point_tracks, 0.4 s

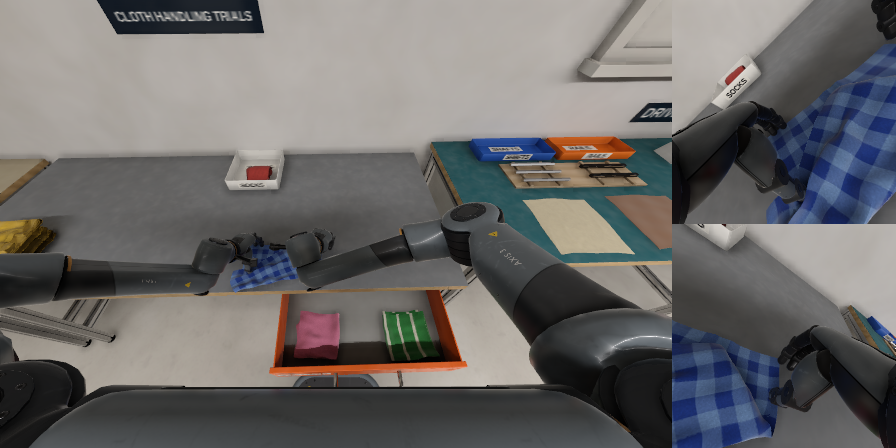R -59 92 749, 1 60 80, 32 -76 57, 38, tips 17 19 123, 26 74 124, 6 74 124, -15 75 121. L -278 111 763, 0 61 79, -5 79 -61, 89, tips 17 7 122, 28 -98 124, 6 -98 123, -17 -94 121. Base. Head 0 52. Camera 1484, 0 -62 -79
0: (314.4, 229.8, 0.653)
1: (314.0, 257.9, 0.732)
2: (320.4, 243.6, 0.765)
3: (0.017, 0.019, 0.123)
4: (0.026, 0.074, 0.124)
5: (0.006, 0.074, 0.124)
6: (-0.015, 0.075, 0.121)
10: (241.8, 235.5, 0.668)
11: (248.8, 270.1, 0.729)
12: (257.4, 242.1, 0.796)
13: (0.017, 0.007, 0.122)
14: (0.028, -0.098, 0.124)
15: (0.006, -0.098, 0.123)
16: (-0.017, -0.094, 0.121)
base: (0.000, 0.000, 0.000)
head: (-0.002, 0.908)

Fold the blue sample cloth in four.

0: (314.2, 229.7, 0.654)
1: (313.8, 257.8, 0.733)
2: (320.3, 243.4, 0.766)
5: (0.006, 0.075, 0.124)
6: (-0.015, 0.074, 0.121)
10: (241.2, 237.8, 0.668)
11: (249.1, 269.6, 0.735)
12: (256.2, 246.7, 0.789)
13: (0.017, -0.010, 0.124)
14: (0.027, -0.089, 0.126)
15: (0.006, -0.093, 0.124)
16: (-0.017, -0.090, 0.121)
head: (0.000, 0.908)
